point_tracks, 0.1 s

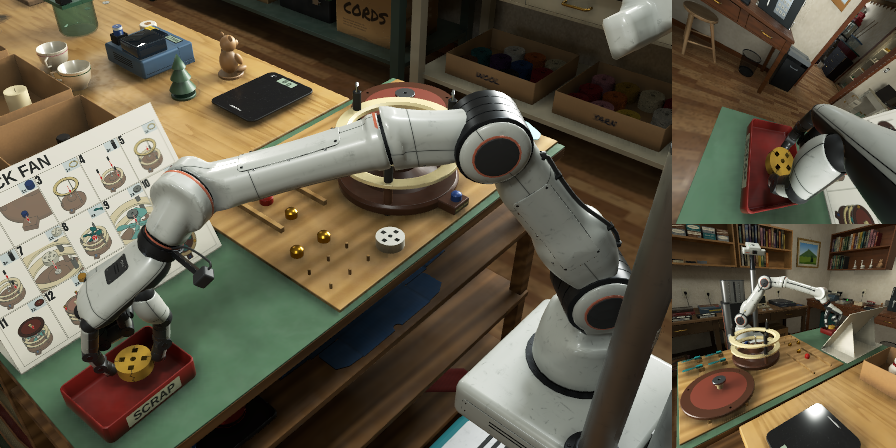R -310 205 1076, 3 78 63, -93 26 -28, 31, tips 22 31 177, 21 102 178, 9 64 89, -15 60 80, -31 59 72. Base. Camera 883, -3 -78 -62
0: (114.3, 301.8, 1.001)
1: (148.8, 352.4, 1.083)
2: (115.1, 362.8, 1.069)
3: (0.022, 0.031, 0.177)
4: (0.021, 0.102, 0.178)
5: (0.009, 0.064, 0.089)
6: (-0.015, 0.060, 0.080)
7: (-0.031, 0.059, 0.072)
base: (0.000, 0.000, 0.000)

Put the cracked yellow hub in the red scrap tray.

0: (117.4, 311.2, 1.013)
1: (146.2, 362.2, 1.093)
2: (122.7, 369.4, 1.083)
3: (0.021, 0.040, 0.175)
4: (0.022, 0.092, 0.176)
6: (-0.015, 0.061, 0.079)
